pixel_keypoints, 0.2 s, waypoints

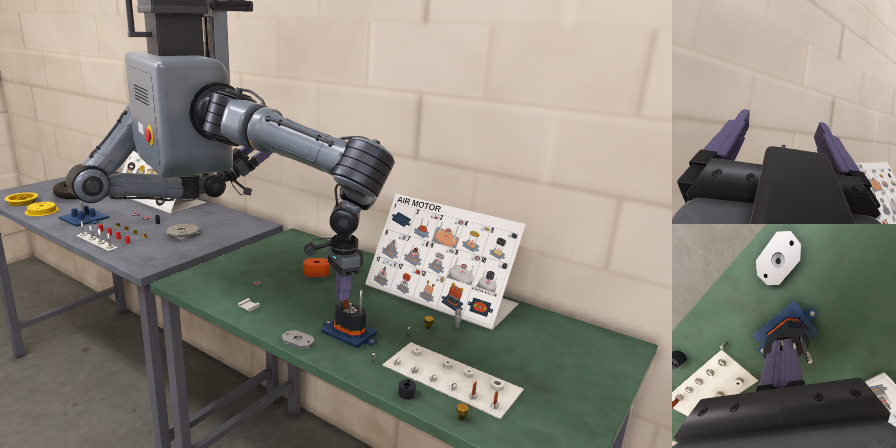R 18 180 1437, -2 94 35, -39 -33 86, 2. L -231 -252 1796, 74 -62 25, 52 31 -80, 94. Base. Camera 1640, 2 -94 -35

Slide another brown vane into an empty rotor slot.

R507542501508608503505604499 L398415500435387500420376500 B500500500
